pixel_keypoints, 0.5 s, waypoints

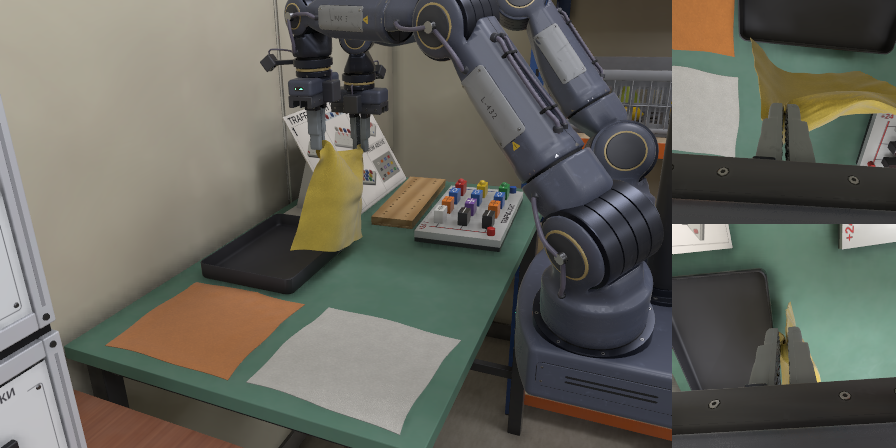R 53 -166 1285, 4 93 36, 89 13 -43, 7. L -34 -151 1117, 5 93 37, 44 -35 83, 3. Base. Camera 550, -4 -93 -37

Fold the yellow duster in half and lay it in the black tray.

R528301496525385495534387497 L486283495493380497486385493 B500500500
